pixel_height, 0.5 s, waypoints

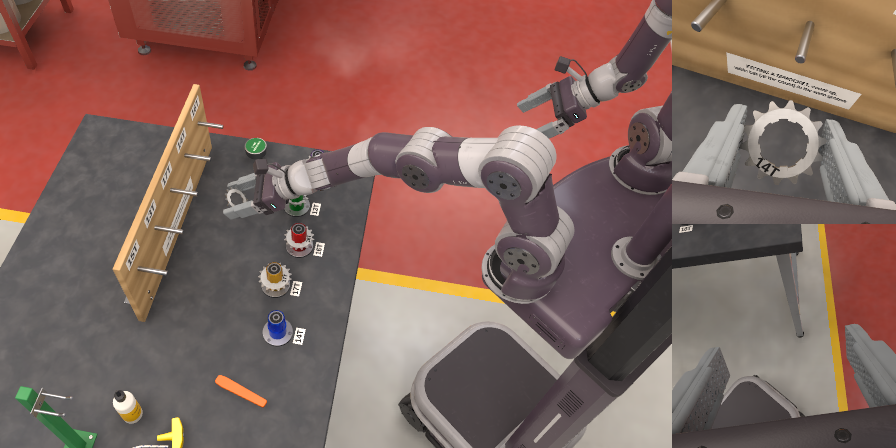R 449 1037 1001, -71 70 4, 7 2 100, 94. L -192 1118 835, -86 51 4, 4 -2 100, 59. Base. Camera 1252, 2 82 57, 100 -3 0

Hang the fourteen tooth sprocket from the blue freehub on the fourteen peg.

R526121215500500500500 L220161138499515534490 B500500500
